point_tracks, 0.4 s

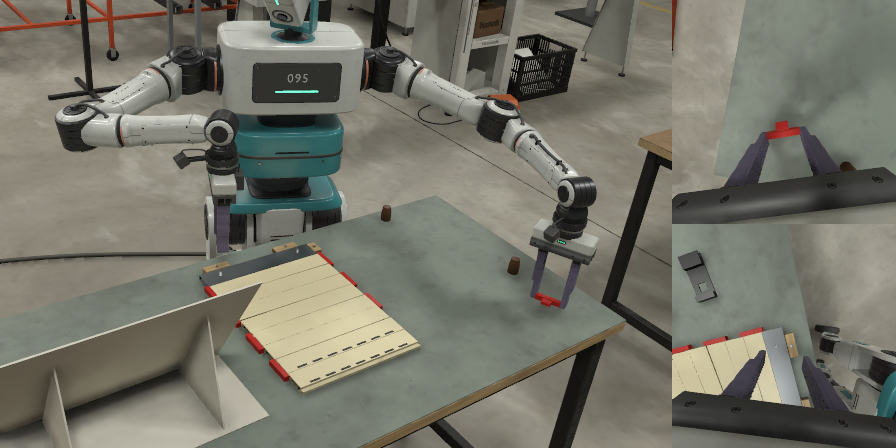R -249 29 1707, -8 86 51, -21 -51 83, 64. L 469 158 1727, -8 86 50, -85 -32 42, 56. Base. Camera 1006, 8 -86 -50
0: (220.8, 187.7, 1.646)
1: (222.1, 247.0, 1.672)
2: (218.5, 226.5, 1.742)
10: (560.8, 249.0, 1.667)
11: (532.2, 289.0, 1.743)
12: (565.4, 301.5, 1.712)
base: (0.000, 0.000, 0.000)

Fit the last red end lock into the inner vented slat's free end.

0: (220.6, 187.7, 1.647)
1: (221.9, 247.0, 1.672)
2: (218.4, 226.6, 1.742)
10: (525.6, 237.2, 1.624)
11: (499.8, 278.3, 1.703)
12: (528.8, 291.7, 1.667)
